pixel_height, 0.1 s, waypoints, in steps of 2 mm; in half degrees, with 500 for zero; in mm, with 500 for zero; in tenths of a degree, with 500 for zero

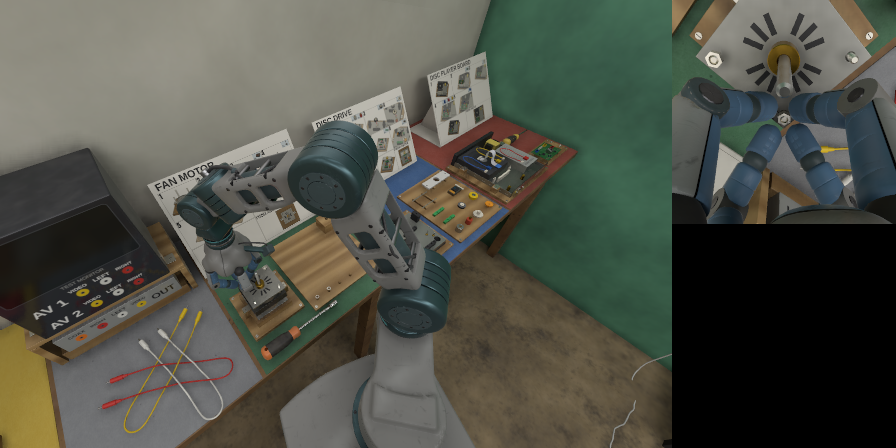R -239 642 386, 0 100 0, -77 0 -64, 17, tips 0 -20 156, 19 0 155, 0 16 155, -16 0 155. Base. Camera 1562, 0 75 66, 100 0 0

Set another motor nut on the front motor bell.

R238276466500500500501t500501500i498500500m500499500r501500500
